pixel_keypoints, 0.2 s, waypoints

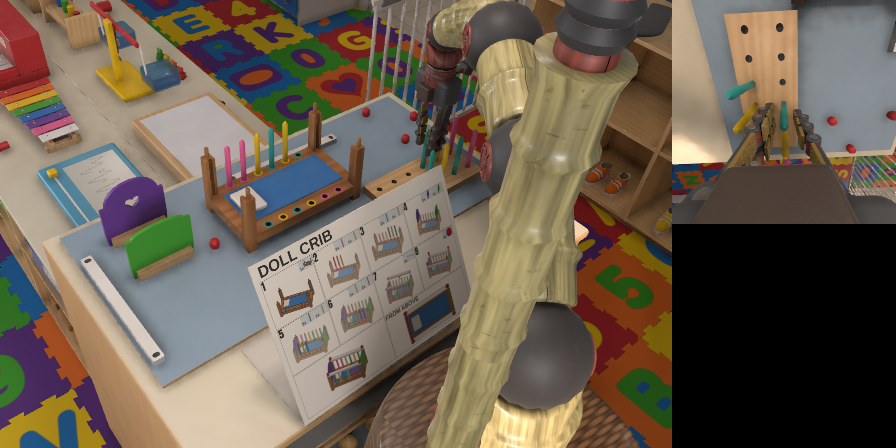R 209 -189 1538, -5 71 70, -62 -58 53, 30. Base. Camera 1037, 5 -71 -70

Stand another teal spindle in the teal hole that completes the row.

R597308499596382499581366499 B501500500
